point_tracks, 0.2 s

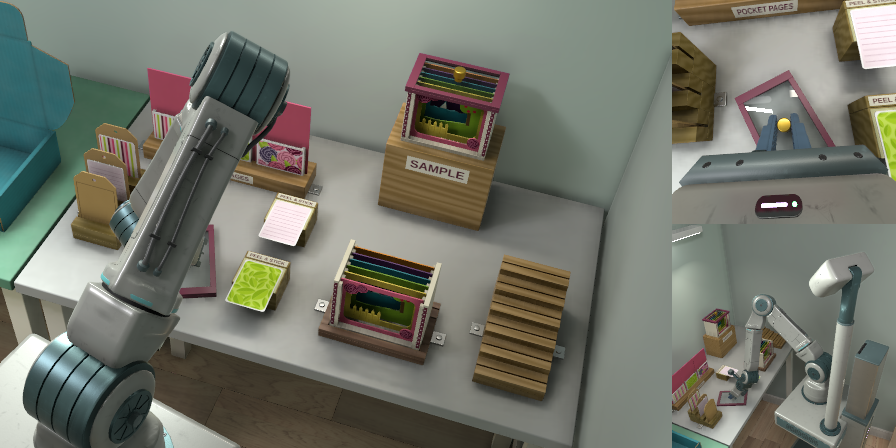R -253 46 1518, 12 18 98, 95 25 -16, 18. Camera 1158, 7 -70 -71
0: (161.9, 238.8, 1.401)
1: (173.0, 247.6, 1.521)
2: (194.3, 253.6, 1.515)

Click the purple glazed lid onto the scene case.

0: (161.6, 236.4, 1.395)
1: (177.9, 246.9, 1.514)
2: (189.0, 250.0, 1.510)
